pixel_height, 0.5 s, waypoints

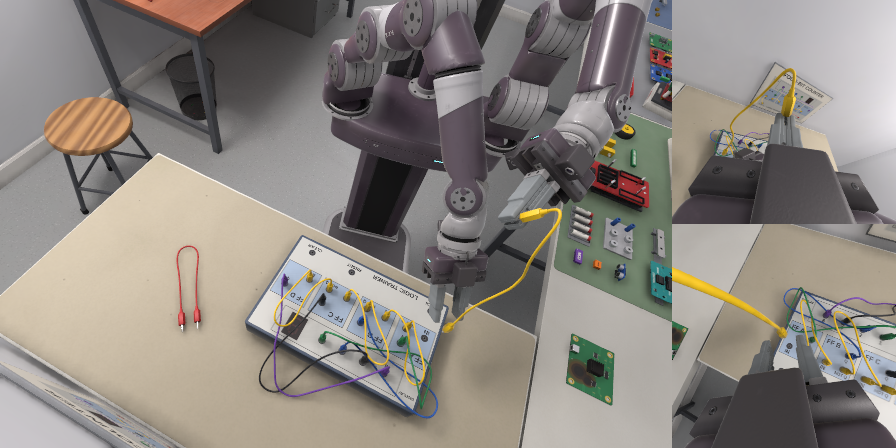R 281 630 244, 7 81 -58, -99 0 -12, 34. L 285 379 282, -64 25 -73, -75 -41 52, 3. Base. Camera 806, 10 83 55, 99 -12 0

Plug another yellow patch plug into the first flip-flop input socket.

R450326177499500500500 L514216427500500500497 B500500500
